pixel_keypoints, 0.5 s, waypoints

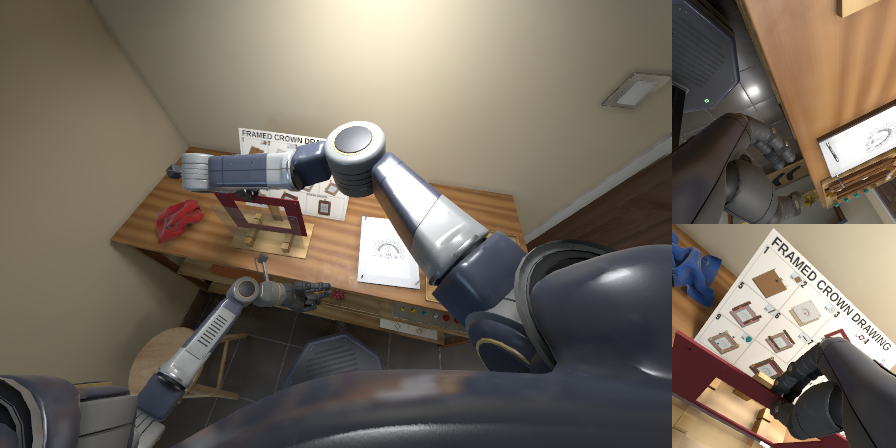R -252 -83 668, 1 54 84, 17 -83 53, 0, tips 15 40 124, 23 51 126, 6 52 125, -10 40 59, -21 41 53. L -30 195 680, 99 -13 5, -3 -53 -84, 31, tips 15 -24 124, 24 -70 125, 7 -70 126, -10 -40 66, -21 -39 60. Base. Head -13 57. Camera 1557, 0 -54 -84

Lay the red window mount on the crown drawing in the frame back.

R356292140383382201387373206t505536480i495480490m499484490r500502497l500501498 L450603500489591506490596494t500500500i500500500r500500500l500500500 B500500500 E500500
